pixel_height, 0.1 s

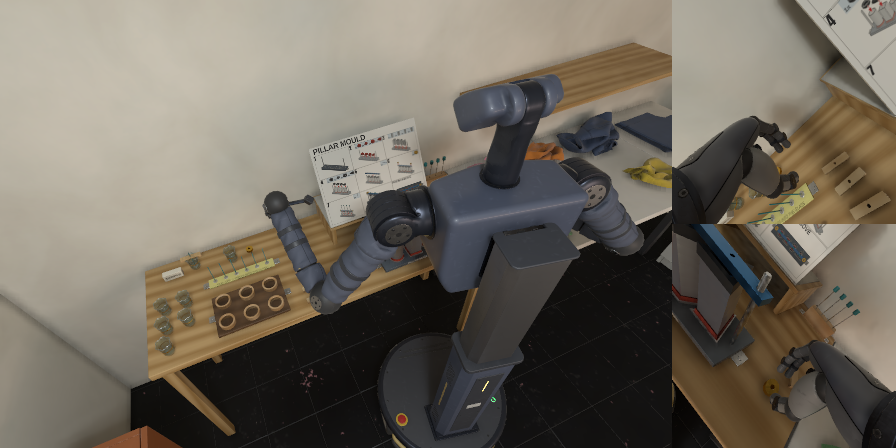R 474 1048 989, 0 100 0, -66 0 75, 32, tips 15 24 124, 23 71 125, 6 71 125, -10 40 65, -21 39 59. L -265 914 890, -9 100 0, 26 2 -97, 37, tips 15 -21 124, 23 -73 125, 6 -73 125, -10 -40 66, -22 -39 59. Base. Camera 1097, -6 72 69, 100 8 0

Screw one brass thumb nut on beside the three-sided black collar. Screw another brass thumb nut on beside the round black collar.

R478218040500500500504t500497501i500501500m501502501r500500501l500500501 L267225165500485504500t500500500m500499500r500500500l500500500 B500500500
